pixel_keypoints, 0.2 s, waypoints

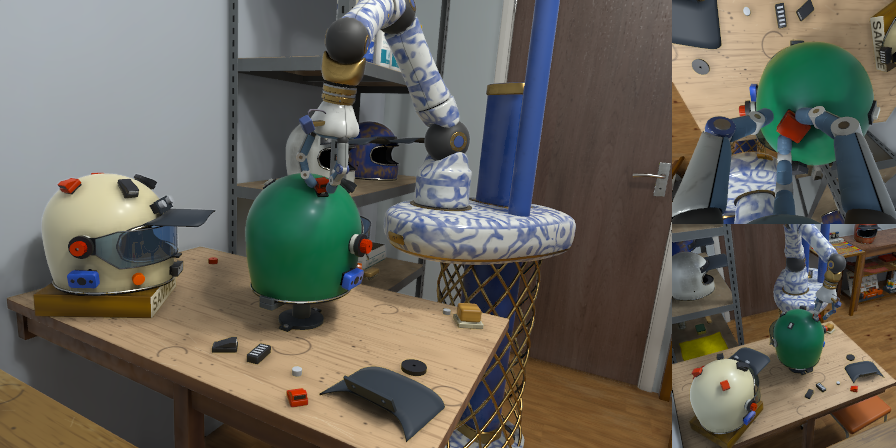R -20 -80 887, -15 92 37, -47 -40 79, 31, tips 0 -23 147, 21 12 147, -20 12 148. Base. Camera 429, 5 -98 -21

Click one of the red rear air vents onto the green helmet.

R498342500494442504484430498t500500500i498502500m501500500 B500500499
